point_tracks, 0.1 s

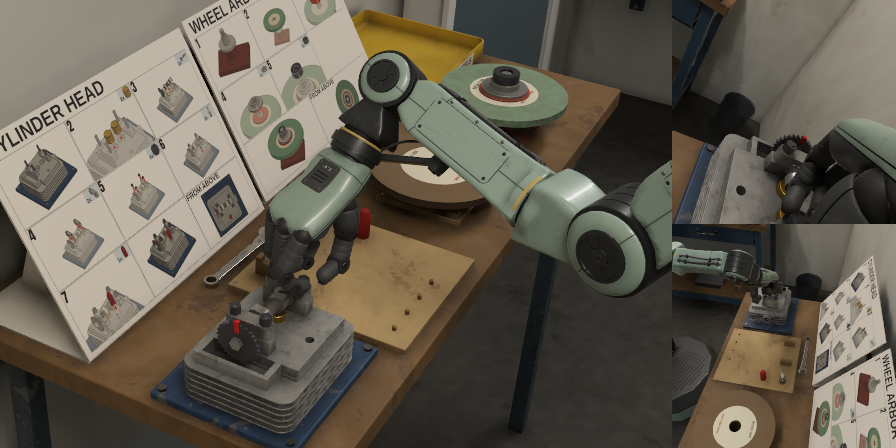R -31 76 1358, -10 86 50, -73 28 -62, 4, tips 24 40 128, 24 74 130, 8 52 90, -13 48 80. Camera 918, 5 -84 -55
0: (318.9, 199.4, 1.298)
1: (317.1, 282.6, 1.365)
2: (302.1, 288.8, 1.350)
3: (0.024, 0.040, 0.128)
4: (0.024, 0.074, 0.130)
5: (0.008, 0.052, 0.090)
6: (-0.013, 0.048, 0.080)

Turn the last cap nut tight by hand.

0: (309.2, 191.3, 1.310)
1: (308.0, 273.5, 1.379)
2: (293.6, 280.4, 1.362)
3: (0.023, 0.040, 0.128)
